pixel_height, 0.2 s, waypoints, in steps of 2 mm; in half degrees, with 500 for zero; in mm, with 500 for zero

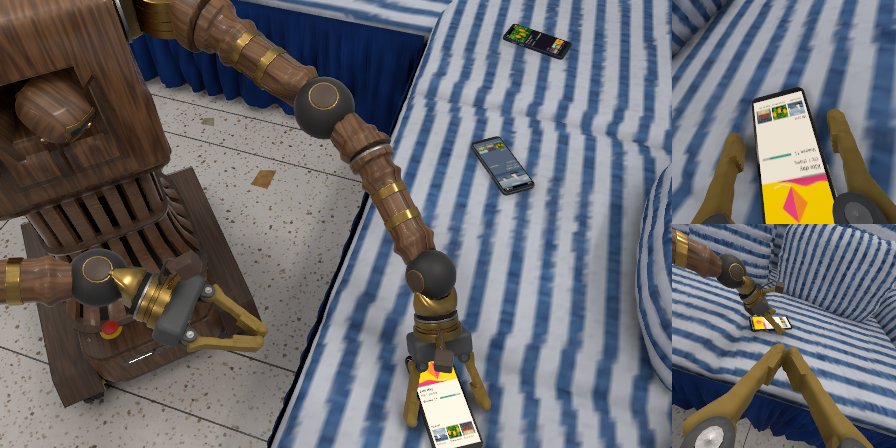R -104 666 315, 90 38 -20, -22 0 -98, 0. L 169 826 275, 15 73 -67, -98 0 -22, 100. Camera 1279, 0 80 60, 100 0 0

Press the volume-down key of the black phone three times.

R254336306 L447407226500500500440
